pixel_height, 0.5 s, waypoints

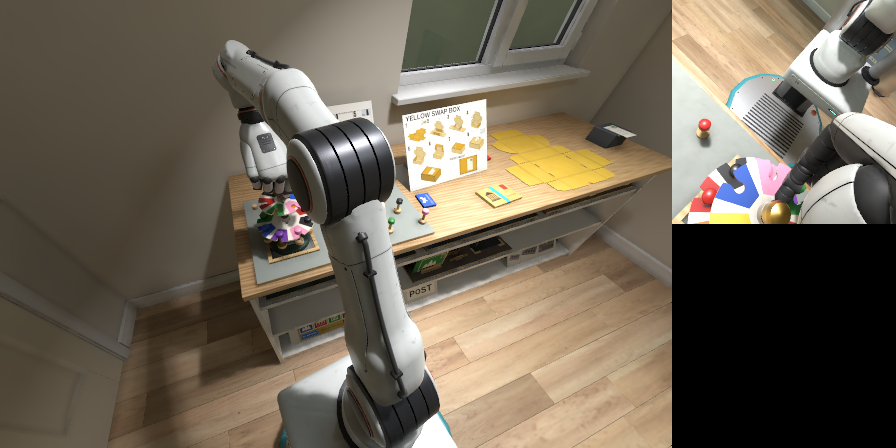R -156 451 573, -14 95 28, 47 31 -82, 12, tips 21 44 177, 22 89 178, 10 64 89, -15 61 79, -31 60 72. Camera 688, 0 72 69, 100 0 0

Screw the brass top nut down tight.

R279187237499533501505t500495500i500504499m500500500r500500500l501499500
